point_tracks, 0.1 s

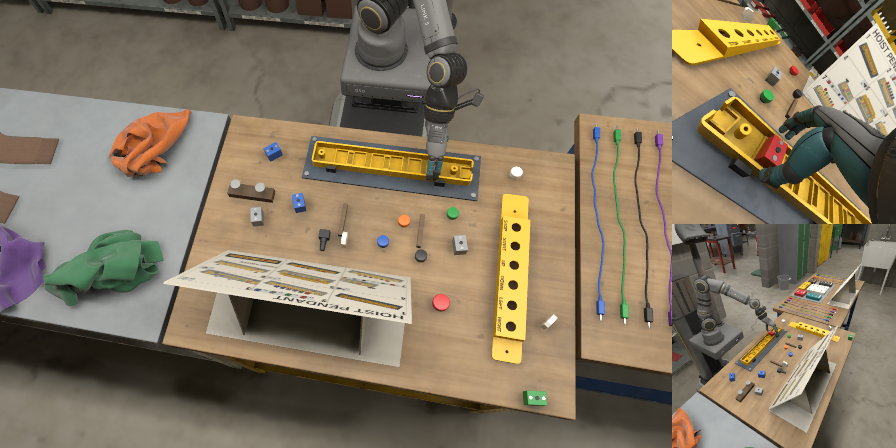R 227 -141 1109, 7 38 92, -22 91 -36, 55, tips 13 5 104, 20 73 106, 5 73 106. Base. Camera 1035, -7 -38 -92
0: (440.3, 133.0, 0.999)
1: (435.8, 147.9, 1.123)
2: (431.1, 176.0, 1.096)
3: (0.013, 0.005, 0.104)
4: (0.020, 0.073, 0.106)
5: (0.005, 0.073, 0.106)
base: (0.000, 0.000, 0.000)

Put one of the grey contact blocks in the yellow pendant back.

0: (428.1, 128.5, 0.970)
1: (424.4, 144.3, 1.094)
2: (419.9, 173.2, 1.067)
